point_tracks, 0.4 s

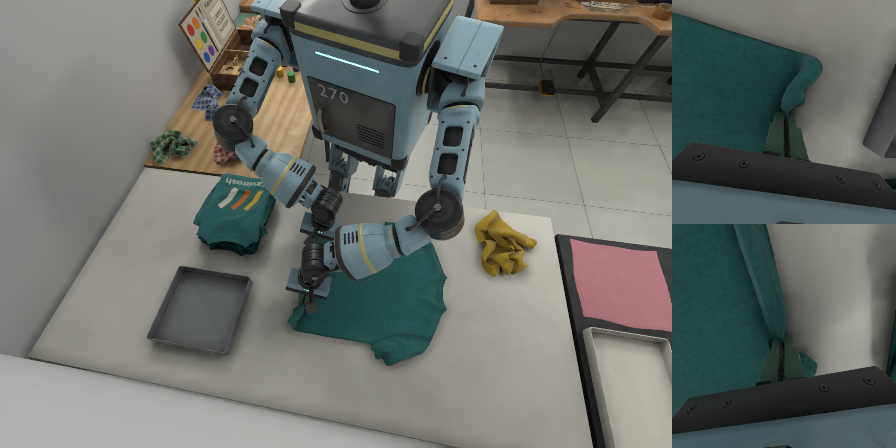R -66 60 1045, -20 53 82, -96 -27 -6, 4. L -94 220 948, -22 61 76, -96 -27 -6, 4. Base. Camera 1741, -3 -52 -86
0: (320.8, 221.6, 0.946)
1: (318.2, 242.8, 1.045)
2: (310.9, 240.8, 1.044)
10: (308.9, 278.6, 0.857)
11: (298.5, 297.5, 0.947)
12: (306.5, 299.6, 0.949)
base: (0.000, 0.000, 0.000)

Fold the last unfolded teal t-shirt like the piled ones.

0: (310.4, 220.5, 0.952)
1: (315.8, 242.8, 1.049)
2: (308.8, 241.6, 1.051)
10: (298.0, 277.5, 0.864)
11: (296.6, 298.4, 0.955)
12: (304.5, 299.8, 0.953)
